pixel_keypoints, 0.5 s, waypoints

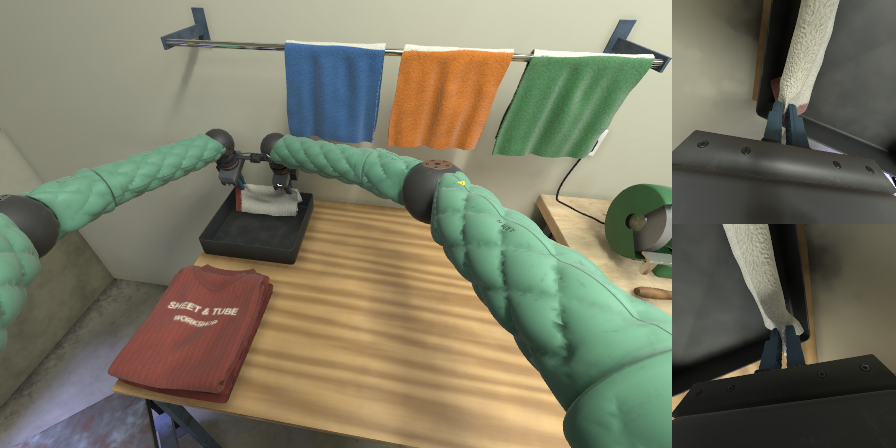R -162 -121 1065, 5 46 89, 14 -88 45, 8. L -333 -138 1084, 5 46 89, -13 88 -45, 7. Base. Head 0 41. Camera 1532, 0 -75 -67

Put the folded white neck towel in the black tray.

R438466452446498458447491454 L383457454396490459397484455 E501500
